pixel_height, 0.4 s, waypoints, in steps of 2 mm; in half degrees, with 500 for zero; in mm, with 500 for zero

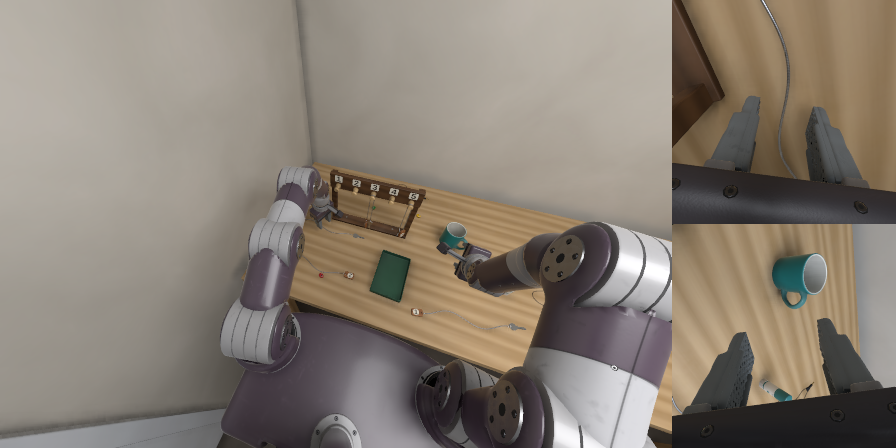R 392 612 336, 31 72 62, 32 -70 64, 57. L -55 801 612, 3 100 9, -70 8 -71, 42. Camera 1630, 0 80 60, 100 0 0

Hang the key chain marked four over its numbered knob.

R463255509 L319224399491502502500
